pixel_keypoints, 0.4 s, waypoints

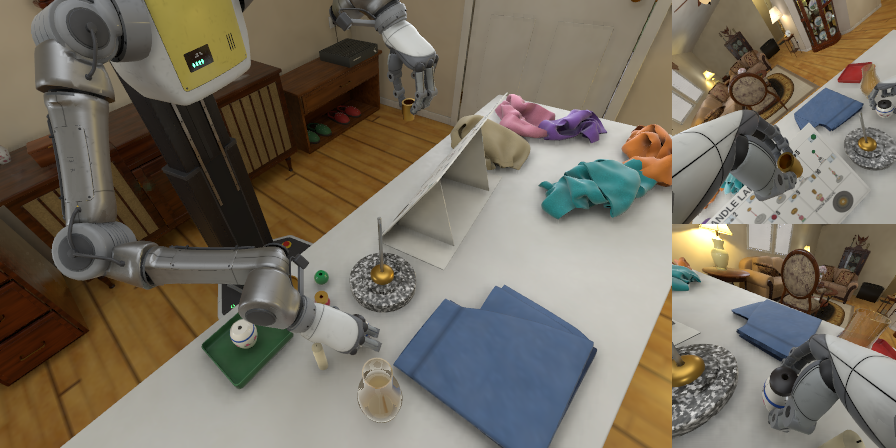R 44 221 710, 32 38 87, 85 29 -44, 48, tips 13 16 134, 26 79 136, 7 80 135, -12 46 60. L 154 -253 722, 13 70 70, -66 -47 59, 20, tips 16 -33 133, 26 -71 135, 7 -68 135, -11 -47 60. Camera 1492, -12 -70 -70

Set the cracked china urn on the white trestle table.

R503649507505649508536671505t500499500i500501500m500501500 L573227500567316494577321506t493481493i498512497m500506497r500500500
